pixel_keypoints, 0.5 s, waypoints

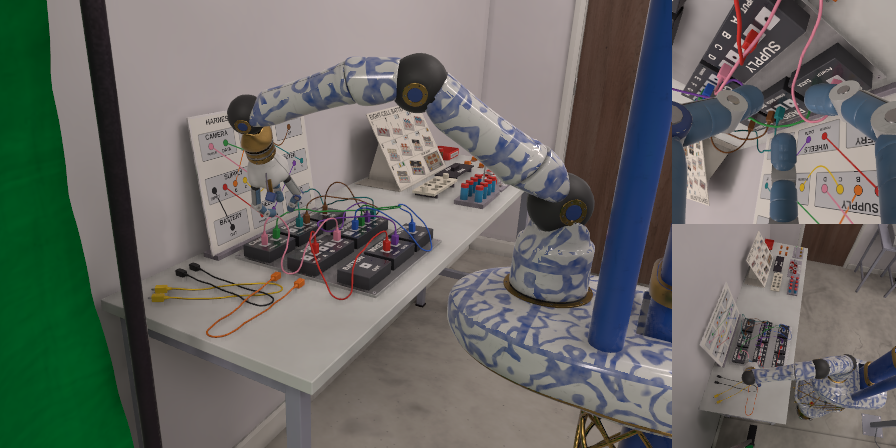R -123 -43 1222, 17 64 75, -93 -15 34, 31, tips 0 -23 146, 21 12 147, -21 12 146. Base. Camera 1375, 0 -94 -34

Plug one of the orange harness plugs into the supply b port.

R428446473456489487437498476t500501500i500500500m500500500 B500500500
